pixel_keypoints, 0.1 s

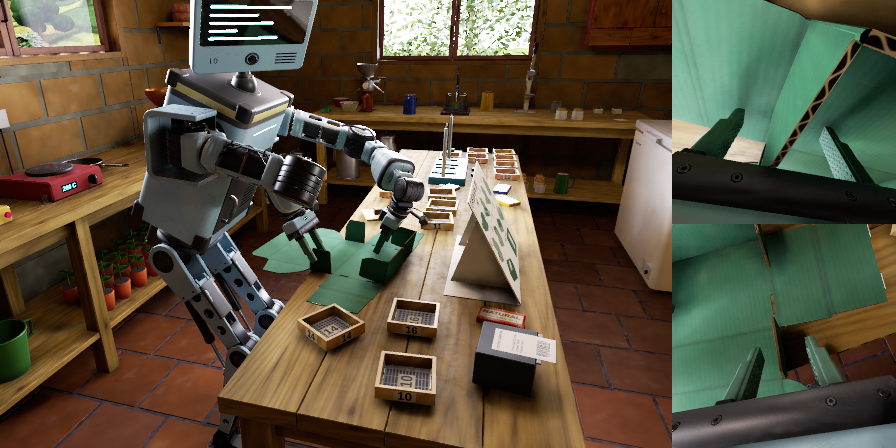R -54 85 1380, 47 87 12, -42 35 -84, 50. L 148 63 1547, -34 80 50, -39 36 -85, 90. Base. Camera 1406, -2 -93 -37

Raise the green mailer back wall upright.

R459492504485540504474554504 L561486502539540502550520502 B500500500
